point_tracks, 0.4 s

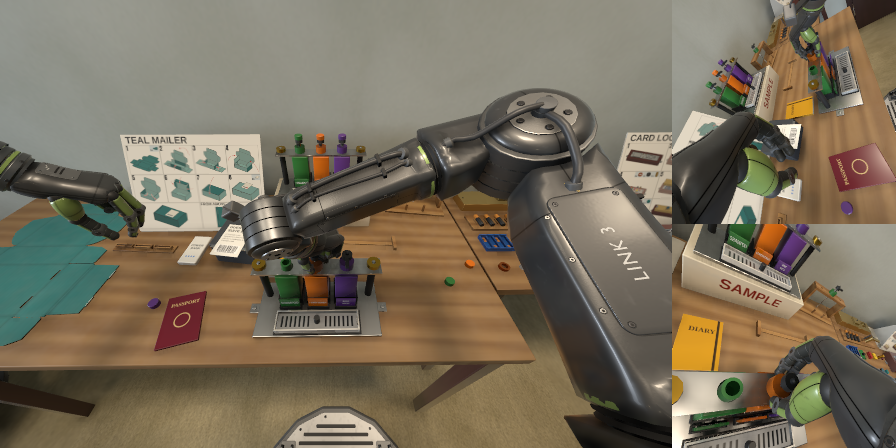R -43 81 484, 0 73 68, 49 -59 64, 24, tips 14 27 124, 24 66 125, 6 65 125, -10 42 56, -22 42 51. L -396 13 415, 0 73 68, -88 32 -34, 14, tips 15 -32 124, 23 -61 126, 7 -61 125, -10 -40 66, -21 -39 59. Base. Head 0 43. Camera 530, 0 -73 -68
0: (311.2, 219.4, 0.402)
1: (309.5, 268.1, 0.470)
2: (320.7, 253.8, 0.498)
3: (0.014, 0.027, 0.124)
4: (0.024, 0.066, 0.125)
5: (0.006, 0.065, 0.125)
6: (-0.010, 0.042, 0.056)
7: (-0.022, 0.042, 0.051)
10: (67.8, 172.7, 0.333)
11: (109.6, 233.1, 0.409)
12: (131.7, 227.0, 0.420)
13: (0.015, -0.032, 0.124)
14: (0.023, -0.061, 0.126)
15: (0.007, -0.061, 0.125)
16: (-0.010, -0.040, 0.066)
17: (-0.021, -0.039, 0.059)
base: (0.000, 0.000, 0.000)
head: (0.000, 0.749)

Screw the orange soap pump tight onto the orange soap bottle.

0: (309.0, 204.1, 0.379)
1: (310.5, 261.7, 0.439)
2: (316.5, 239.7, 0.482)
3: (0.015, 0.018, 0.124)
4: (0.024, 0.074, 0.125)
5: (0.006, 0.074, 0.126)
6: (-0.010, 0.041, 0.059)
7: (-0.022, 0.041, 0.053)
10: (67.3, 172.9, 0.333)
11: (109.2, 233.3, 0.409)
12: (131.4, 227.1, 0.420)
14: (0.023, -0.062, 0.125)
15: (0.006, -0.061, 0.124)
head: (0.002, 0.749)
